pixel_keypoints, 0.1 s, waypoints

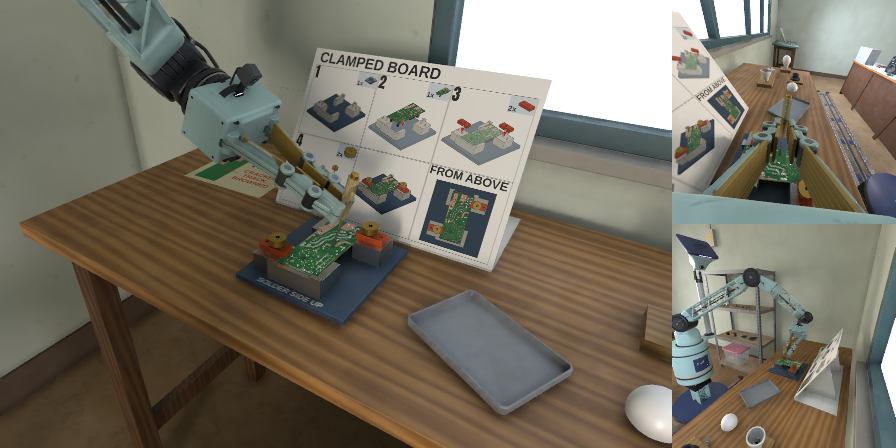R -4 -31 668, 75 64 -19, -54 43 -72, 13. Camera 440, 1 -86 -51

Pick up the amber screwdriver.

R428385509493456507483467513
